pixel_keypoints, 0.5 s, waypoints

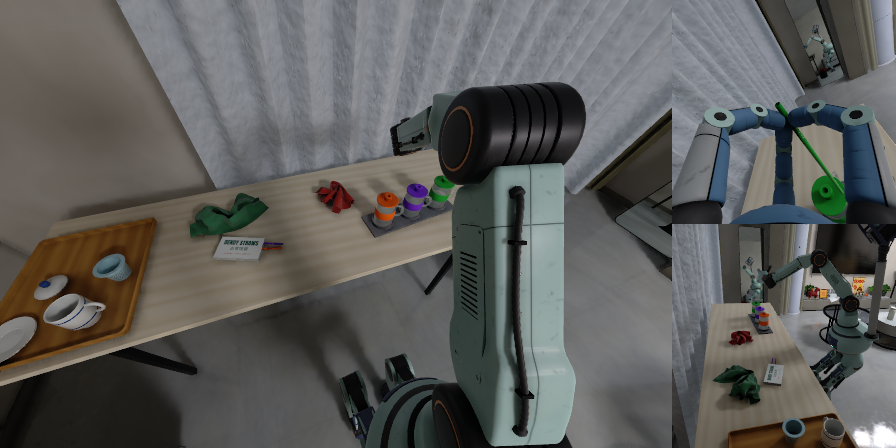R 411 -289 647, 92 -28 28, 17 92 36, 3, tips 0 -8 132, 12 7 132, -6 3 133. Base. Head -18 50. Camera 1451, 0 -64 -77

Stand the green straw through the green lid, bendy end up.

R602363560632349560632357555t500502499i496498498m505497497 B500500500 E500500
